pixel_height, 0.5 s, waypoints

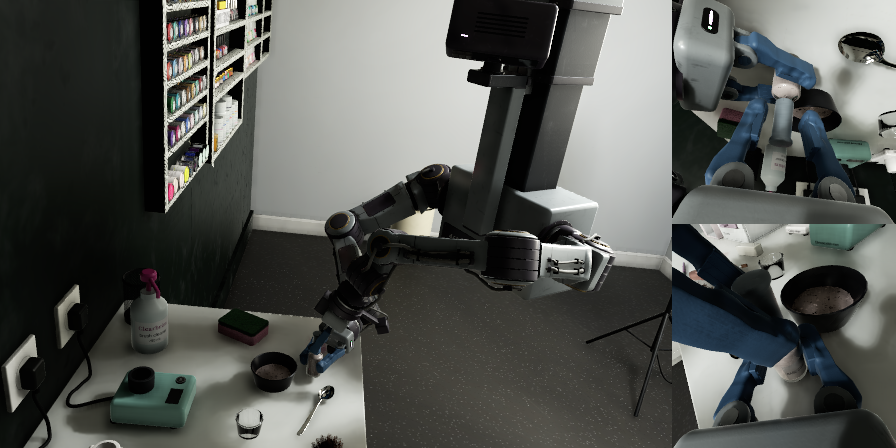R 29 685 929, -55 27 -79, -82 0 57, 24. L 36 637 929, -40 91 11, -29 -1 -96, 30. Base. Camera 718, 4 39 92, 99 -11 0

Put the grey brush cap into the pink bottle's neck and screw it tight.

R313360033500500500476 L317338085489500459500 B500500500
